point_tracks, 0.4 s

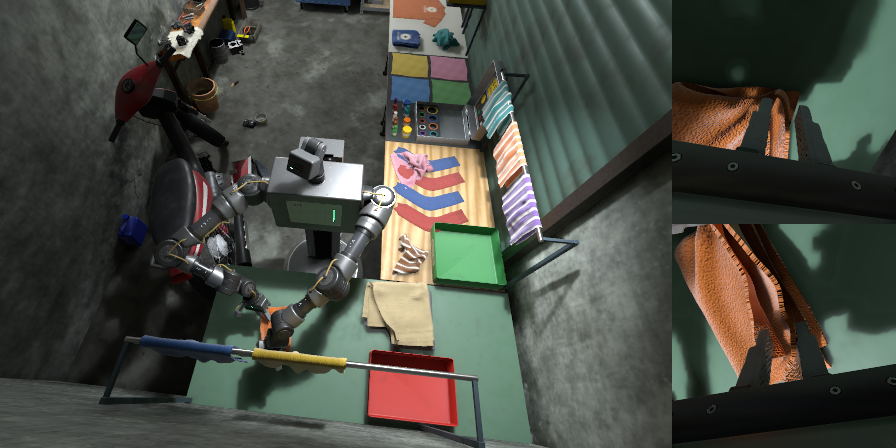R -312 412 1408, 29 76 58, -88 -2 47, 25. L -294 551 1330, -37 61 70, -92 -14 -36, 25. Base. Camera 2278, 2 -48 -88
0: (252.7, 299.1, 1.339)
1: (268.6, 316.9, 1.397)
2: (260.6, 315.3, 1.418)
10: (271.3, 344.8, 1.246)
11: (259.3, 354.7, 1.322)
12: (270.1, 354.6, 1.338)
base: (0.000, 0.000, 0.000)

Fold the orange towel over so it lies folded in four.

0: (249.5, 298.1, 1.319)
1: (266.1, 316.2, 1.377)
2: (257.5, 314.5, 1.399)
10: (268.2, 344.2, 1.227)
11: (255.7, 354.4, 1.302)
12: (267.4, 354.4, 1.320)
